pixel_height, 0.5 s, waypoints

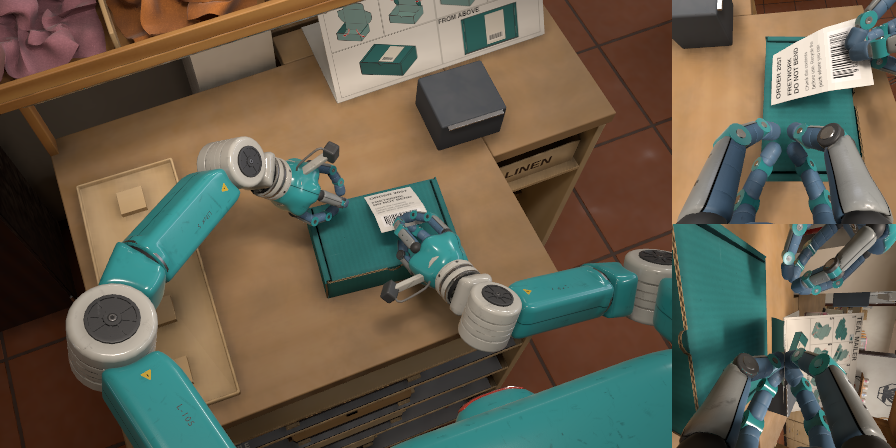R 77 1029 516, -45 37 81, 56 -60 58, 0, tips 0 -6 123, 7 0 123, 0 7 123, -7 0 123. L -27 1040 565, 62 77 16, 71 -45 -55, 13, tips 0 13 123, 14 0 123, 0 -13 123, -13 0 123. Base. Camera 1168, -2 89 45, 100 2 0

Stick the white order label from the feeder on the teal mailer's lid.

R404230113500500500499t500510494i489498494m500491495r511500493 L353195125500500500501t500500500i500500500m500500500r499500500 B500500500
